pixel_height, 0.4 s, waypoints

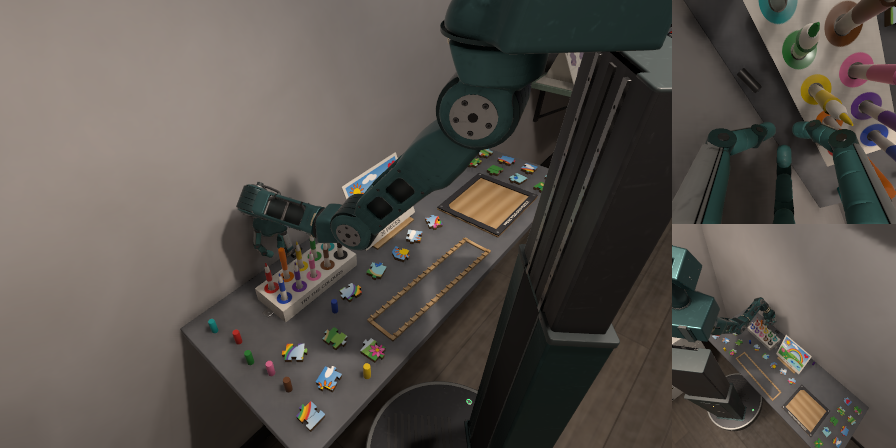R -211 787 843, -2 100 4, -21 3 -98, 25, tips 0 -20 152, 18 10 153, -18 10 153. Base. Camera 873, -4 64 77, 100 7 0

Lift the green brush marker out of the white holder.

R287219187497527500501t500500500i500500500m499500500 B500500500
